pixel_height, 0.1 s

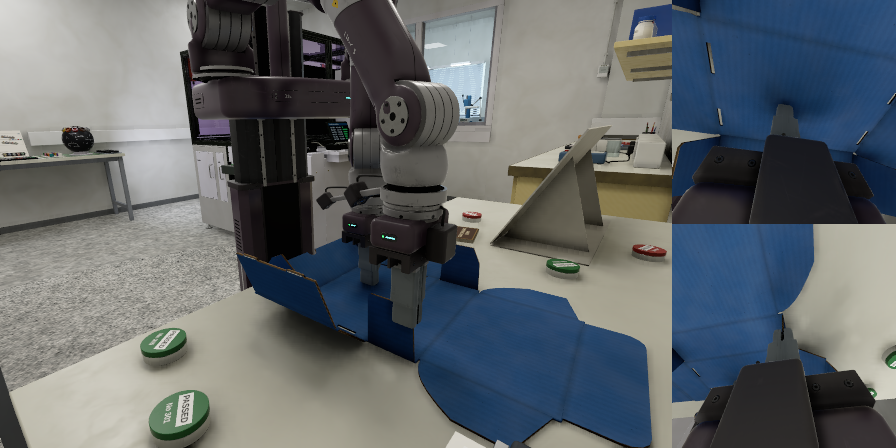R 81 218 365, 0 100 0, -63 0 -78, 2. L 55 265 567, 0 100 1, -64 1 -77, 0. Base. Camera 283, 0 28 96, 100 2 0

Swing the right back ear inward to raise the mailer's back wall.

R407312063500500500498 L368276018 B500500500
